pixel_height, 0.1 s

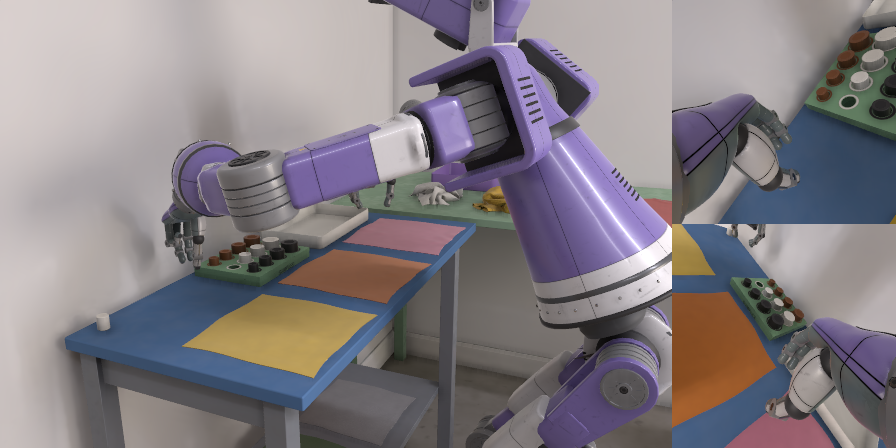R 79 361 1449, 0 100 0, -100 0 -5, 50, tips 15 15 124, 23 79 125, 6 79 125, -10 40 66. L -292 397 1171, 0 100 0, 59 0 -81, 35, tips 14 -21 125, 24 -72 125, 6 -72 125, -10 -40 66. Base. Camera 484, -1 27 96, 100 2 0

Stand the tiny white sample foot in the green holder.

R372201123500500500501t500500500i500500500r500500500 L169263087500498500499t500500500i500500500m500500500r500500500 B500500500
